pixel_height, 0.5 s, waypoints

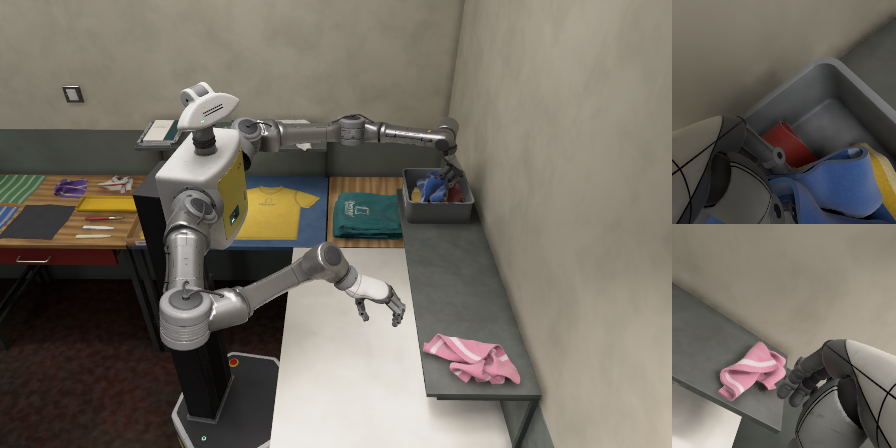R 115 989 913, 17 98 -3, 97 -18 -15, 59, tips 12 13 134, 24 88 136, 6 89 135, -11 89 131. L 403 1080 1655, -45 89 1, -89 -45 0, 4, tips 16 -36 136, 30 -55 135, 8 -58 136, -11 -53 130. Base. Camera 1485, 0 61 80, 100 0 0

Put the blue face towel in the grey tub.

R379314496500500501501t499500500i500500500m500500500r500500500 L442187403500500498496t505462483i491516492m498512494r500502499 B501500500
